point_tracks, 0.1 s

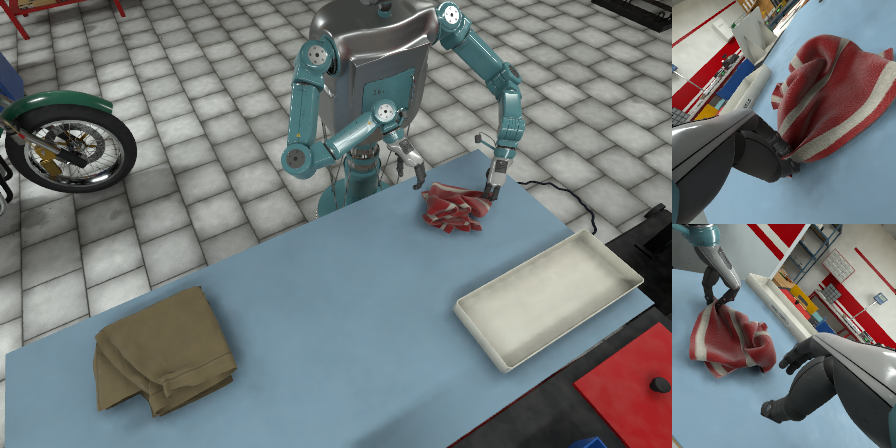R 228 -141 1132, 9 65 75, 61 56 -56, 55, tips 15 12 125, 21 82 126, 4 82 125. L 504 -94 1222, 1 63 78, 24 -75 61, 0, tips 16 -35 125, 22 -50 125, 2 -48 125. Base. Camera 956, -2 -59 -81
0: (411.0, 146.1, 1.042)
1: (399.7, 171.6, 1.154)
2: (417.3, 183.6, 1.111)
3: (0.015, 0.012, 0.125)
4: (0.021, 0.082, 0.126)
5: (0.004, 0.082, 0.125)
10: (497.5, 168.0, 1.129)
11: (485.6, 192.7, 1.228)
12: (485.6, 196.9, 1.215)
13: (0.016, -0.035, 0.125)
14: (0.022, -0.050, 0.125)
15: (0.002, -0.048, 0.125)
base: (0.000, 0.000, 0.000)

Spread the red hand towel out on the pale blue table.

0: (411.1, 146.3, 1.042)
1: (399.7, 171.7, 1.154)
2: (417.4, 183.7, 1.111)
3: (0.015, 0.011, 0.124)
4: (0.021, 0.082, 0.125)
10: (497.7, 168.2, 1.129)
11: (485.5, 192.9, 1.228)
12: (485.5, 197.1, 1.216)
13: (0.019, -0.068, 0.111)
14: (0.018, -0.029, 0.115)
15: (0.005, -0.040, 0.120)
